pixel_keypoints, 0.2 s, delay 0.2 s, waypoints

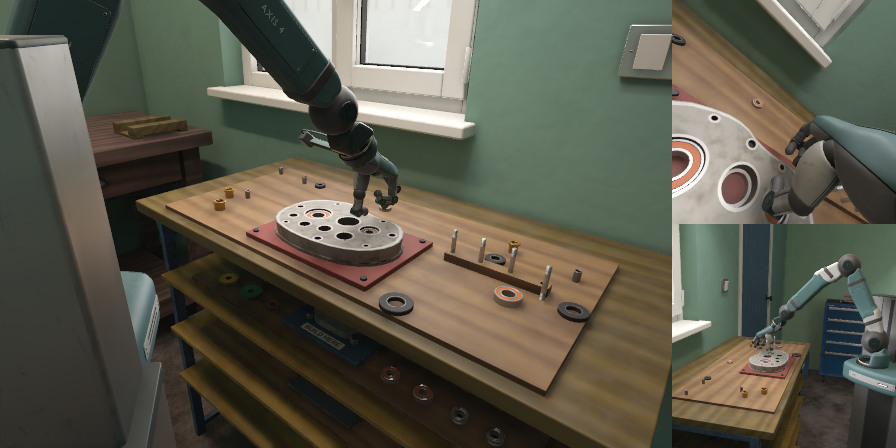R 74 -19 817, -1 91 41, 79 -24 57, 22, tips 17 21 106, 17 72 107, 6 43 74. Base. Camera 385, 1 -91 -41

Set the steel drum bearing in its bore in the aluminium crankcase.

R549380603539469597554461599t500500500i500500500m500500500 B500500499
